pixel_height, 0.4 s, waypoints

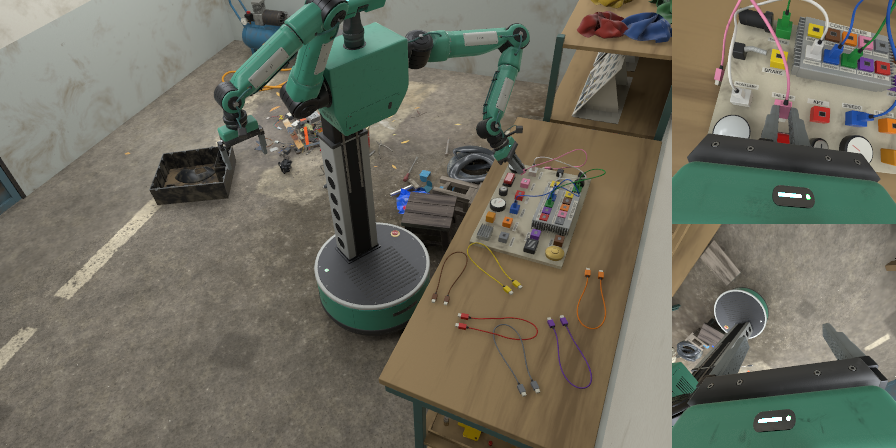R -391 961 1354, 0 100 0, -85 0 -52, 110. L 552 1378 1686, 57 75 -32, -48 -1 -88, 15. Base. Camera 1471, -8 68 73, 99 12 0

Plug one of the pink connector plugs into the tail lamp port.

R246156510500500500500 L522172076500500500493 B500500500
